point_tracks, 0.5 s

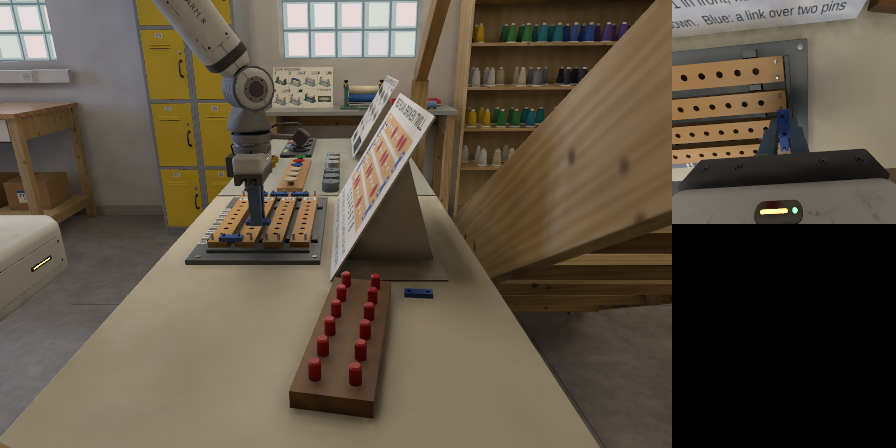R -141 -13 820, 1 94 35, -2 35 -94, 15. Camera 348, -1 -94 -35
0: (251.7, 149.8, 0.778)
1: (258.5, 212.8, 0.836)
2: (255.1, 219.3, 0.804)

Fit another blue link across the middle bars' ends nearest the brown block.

0: (251.5, 155.9, 0.784)
1: (257.4, 219.3, 0.836)
2: (255.4, 223.1, 0.818)
